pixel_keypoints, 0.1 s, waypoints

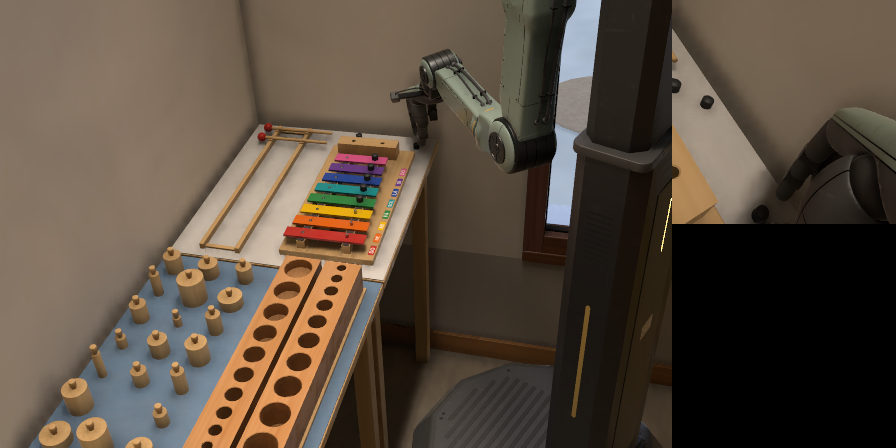R 197 -213 1989, 8 79 61, -15 -60 79, 13, tips 20 34 149, 20 79 150, 8 53 89, -13 48 79. Base. Camera 1814, -8 -80 -60

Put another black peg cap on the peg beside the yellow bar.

R578305505580375506578366503t500501500i501497500m500500500r500500501 B501500500
